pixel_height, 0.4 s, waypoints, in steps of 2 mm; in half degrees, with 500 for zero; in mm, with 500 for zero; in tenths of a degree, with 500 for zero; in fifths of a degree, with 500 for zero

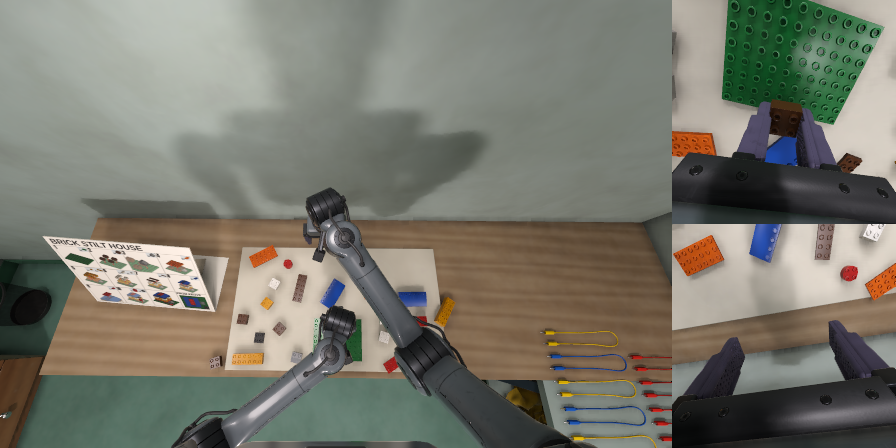R -23 721 245, 0 100 0, -100 0 0, 94. L 7 898 19, -1 100 0, -100 -1 -6, 31. Base. Head 0 68. Camera 1765, 0 93 37, 100 0 0

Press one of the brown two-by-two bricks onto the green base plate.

R327238522500500500500 L351328426500509500469 B500500500 E500500
